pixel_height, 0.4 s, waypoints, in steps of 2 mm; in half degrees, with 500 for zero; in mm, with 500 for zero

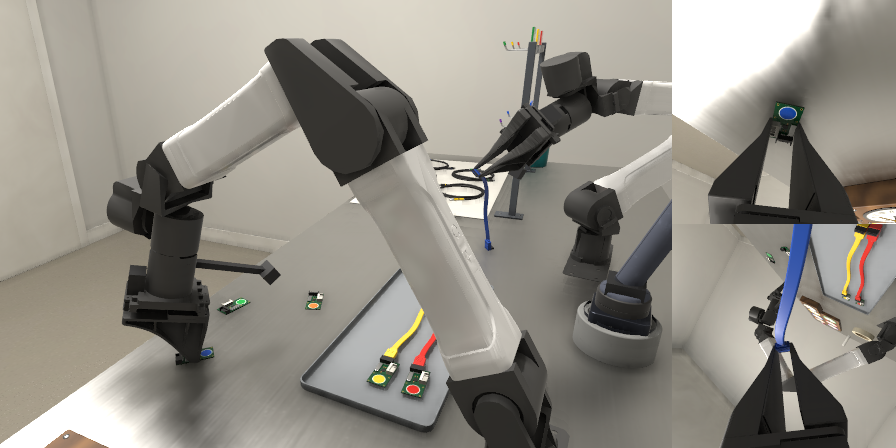R 245 197 778, -85 34 -40, 52 66 -55, 13. L -199 380 536, -24 97 -7, 32 2 -95, 24. Camera 1193, -1 35 94, 100 2 0

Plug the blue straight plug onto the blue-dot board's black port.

R481169498500500500490 L193346407502500501517
